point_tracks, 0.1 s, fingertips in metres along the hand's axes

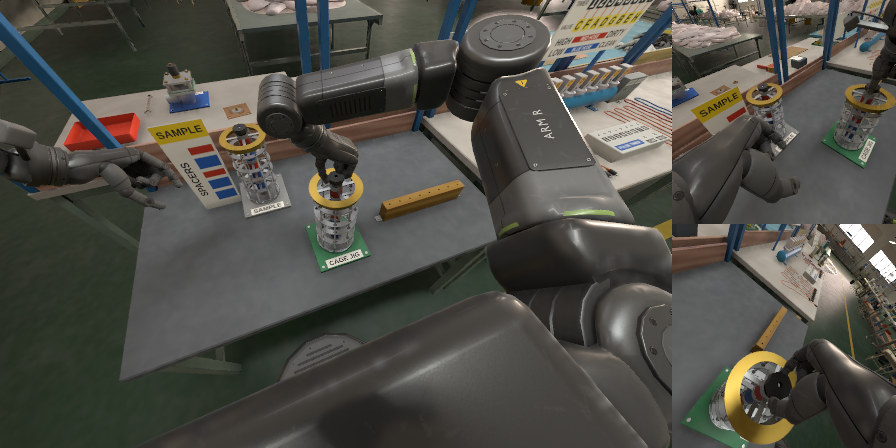R 2 -116 545, -1 57 82, 93 -29 21, 22, tips 17 21 125, 15 71 126, 7 45 63, -10 43 56, -22 42 51. L -345 -64 458, 49 56 67, -16 81 -56, 28, tips 15 -17 124, 15 -77 125, 6 -44 74, -10 -40 66, -22 -39 60. Base. Head -21 54. Camera 683, 1 -57 -82
0: (336.5, 130.7, 0.446)
1: (327.8, 177.6, 0.541)
2: (343.8, 173.3, 0.550)
3 thumb: (0.017, 0.021, 0.125)
4 index: (0.015, 0.071, 0.126)
5 middle: (0.007, 0.045, 0.063)
6 ring: (-0.010, 0.043, 0.056)
7 little: (-0.022, 0.042, 0.051)
10: (95.3, 145.6, 0.378)
11: (159.1, 200.7, 0.445)
12: (172.8, 183.5, 0.472)
13 thumb: (0.015, -0.017, 0.124)
14 index: (0.015, -0.077, 0.125)
15 middle: (0.006, -0.044, 0.074)
16 ring: (-0.010, -0.040, 0.066)
17 little: (-0.022, -0.039, 0.060)
base: (0.000, 0.000, 0.000)
head: (-0.367, 0.950)

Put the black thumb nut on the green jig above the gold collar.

0: (335.9, 131.4, 0.448)
1: (327.1, 178.3, 0.542)
2: (343.6, 173.3, 0.552)
3 thumb: (0.017, 0.019, 0.125)
4 index: (0.015, 0.073, 0.126)
10: (95.3, 145.7, 0.378)
11: (159.1, 200.8, 0.445)
12: (172.8, 183.5, 0.472)
14 index: (0.015, -0.076, 0.125)
17 little: (-0.021, -0.039, 0.060)
